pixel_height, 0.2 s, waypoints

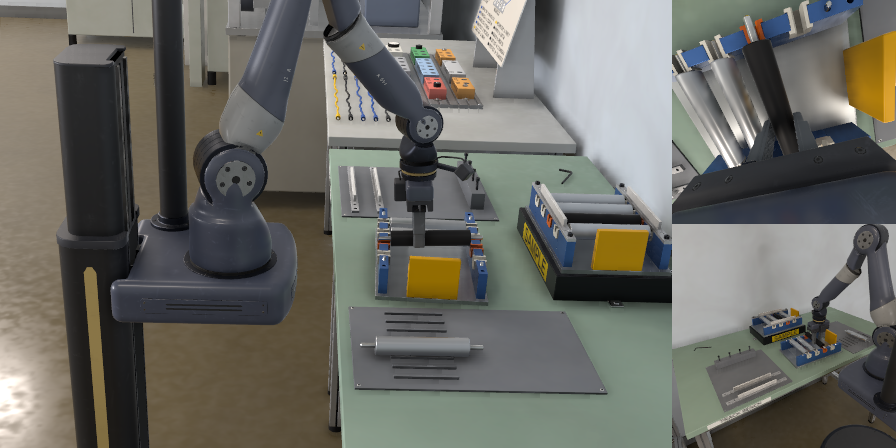R 181 688 1535, 7 100 0, -4 0 -100, 29. Base. Camera 756, 2 40 92, 100 -4 0

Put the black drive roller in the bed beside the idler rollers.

R417239061500500501471 B500500500
